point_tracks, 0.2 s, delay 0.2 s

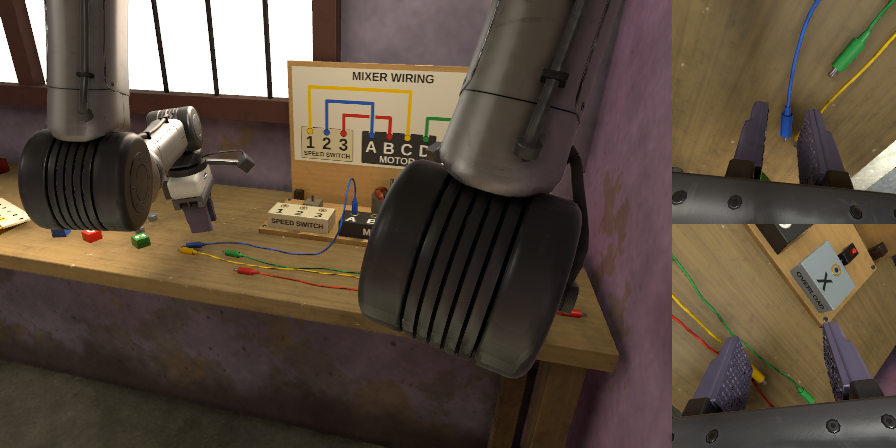R 199 7 719, -5 36 93, 64 -71 30, 60. L -244 -6 872, 12 85 51, 5 50 -86, 27. Base. Camera 421, 0 -91 -43
0: (495.1, 195.4, 0.607)
1: (451.7, 246.7, 0.707)
2: (481.0, 209.5, 0.731)
10: (183.6, 159.3, 0.811)
11: (199.6, 226.0, 0.852)
12: (204.4, 213.3, 0.892)
base: (0.000, 0.000, 0.000)

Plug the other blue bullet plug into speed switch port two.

0: (548.2, 195.9, 0.591)
1: (505.9, 268.3, 0.667)
2: (520.8, 228.2, 0.710)
10: (193.2, 171.5, 0.830)
11: (200.0, 237.5, 0.864)
12: (202.9, 228.3, 0.898)
